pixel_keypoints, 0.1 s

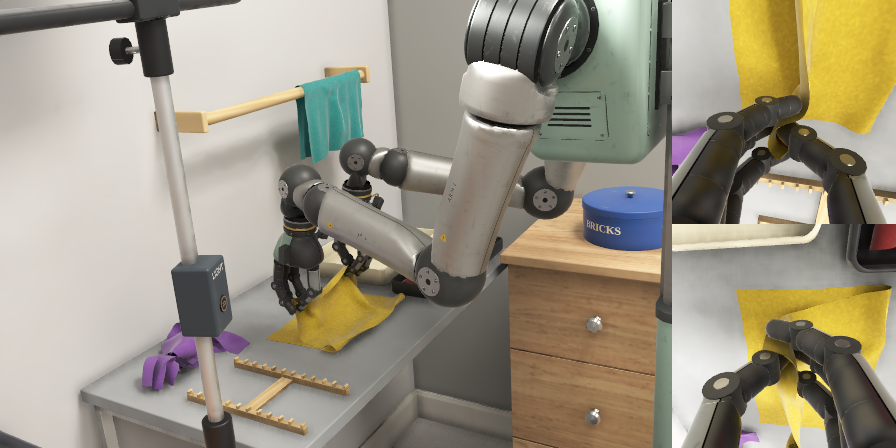R 34 86 1532, -4 93 37, 85 23 -47, 0, tips 0 -2 145, 23 -4 144, 0 13 149, -23 -1 145. L -69 147 1388, -3 92 39, 82 25 -52, 0, tips 0 3 145, 23 4 144, 0 -14 148, -23 1 144. Base. Camera 1393, -9 -95 -31

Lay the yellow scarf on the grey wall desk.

R511487509506566508517570506t500513493i500500500m500486495r500498499 L456536511465626506453621509t500486492i500502499m500514495r500500500 B500500500
